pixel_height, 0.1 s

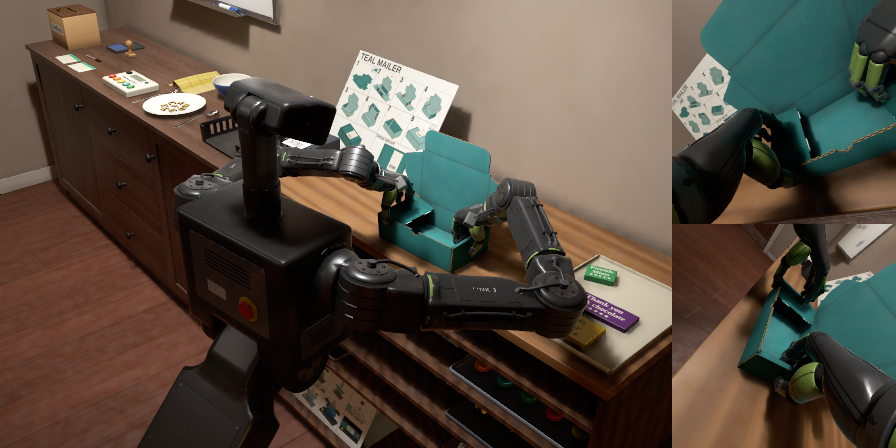R 292 841 1341, 4 99 12, -56 -8 83, 18, tips 16 36 122, 21 67 125, 4 70 126, -12 71 122, -28 69 109. L 141 810 1456, 12 98 15, -64 19 -75, 68, tips 15 -7 125, 21 -85 126, 6 -97 124, -13 -87 121, -28 -88 109. Base. Camera 878, 0 50 87, 100 1 0

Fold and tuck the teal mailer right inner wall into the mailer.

R470247040511502506484t501510497i500489497m500492498r500495498l500497500 L395215057496499503485t500493500i500499500m499507502r500501500l500499500 B500500500
